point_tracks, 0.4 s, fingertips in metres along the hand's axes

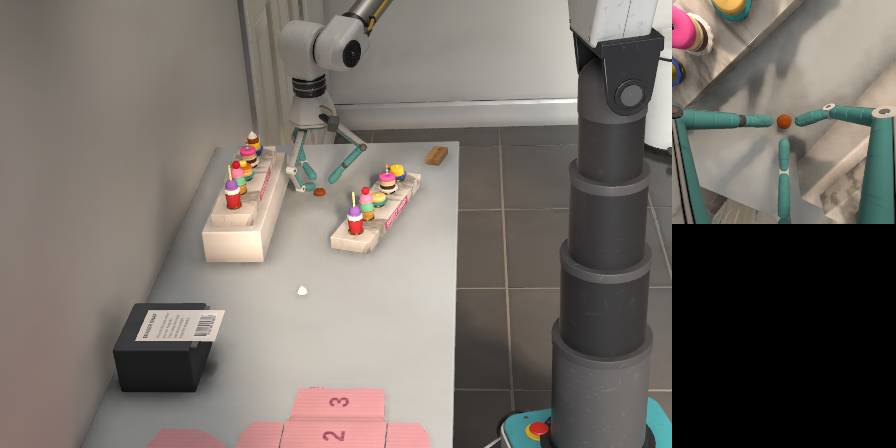R -30 -57 2073, 8 87 49, -100 6 6, 33, tips 0 -23 168, 20 12 168, -19 11 168. Base. Camera 964, -8 -87 -49
0: (313.2, 133.5, 2.014)
1: (333.2, 191.6, 2.071)
2: (304.9, 193.3, 2.074)
3 thumb: (0.000, -0.023, 0.168)
4 index: (0.020, 0.012, 0.168)
5 middle: (-0.019, 0.011, 0.168)
base: (0.000, 0.000, 0.000)

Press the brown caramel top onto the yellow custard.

0: (314.5, 144.9, 2.025)
1: (334.2, 202.3, 2.082)
2: (306.2, 204.0, 2.085)
3 thumb: (0.000, -0.022, 0.168)
4 index: (0.020, 0.011, 0.168)
